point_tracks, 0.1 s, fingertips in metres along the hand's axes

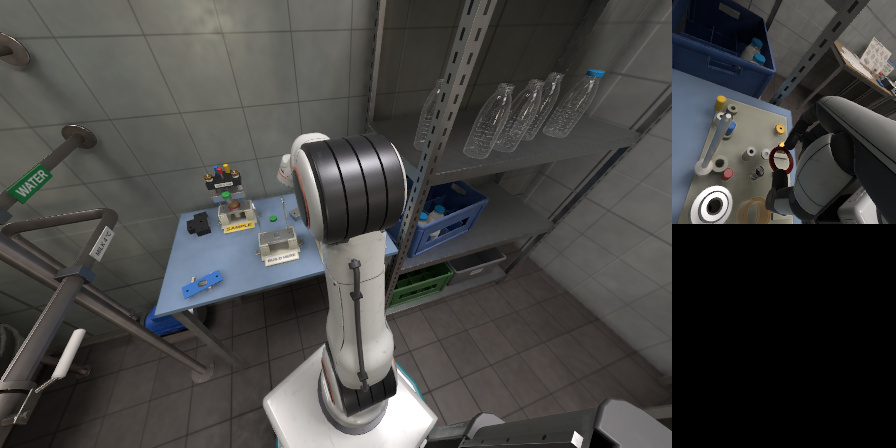R 24 29 805, 1 70 71, 100 5 -6, 21, tips 24 37 155, 24 96 156, 9 63 93, -15 59 83, -31 58 75. Base. Camera 1461, 0 -71 -70
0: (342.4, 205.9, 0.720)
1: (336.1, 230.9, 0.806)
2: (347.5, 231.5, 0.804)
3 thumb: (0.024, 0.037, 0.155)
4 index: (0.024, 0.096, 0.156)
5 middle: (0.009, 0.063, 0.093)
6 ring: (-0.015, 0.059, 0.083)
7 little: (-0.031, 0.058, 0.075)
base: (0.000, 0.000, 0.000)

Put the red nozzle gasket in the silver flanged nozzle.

0: (332.0, 201.3, 0.725)
1: (328.7, 226.7, 0.811)
2: (335.8, 227.5, 0.808)
3 thumb: (0.024, 0.041, 0.153)
4 index: (0.025, 0.092, 0.155)
5 middle: (0.009, 0.063, 0.092)
6 ring: (-0.015, 0.060, 0.083)
7 little: (-0.030, 0.058, 0.075)
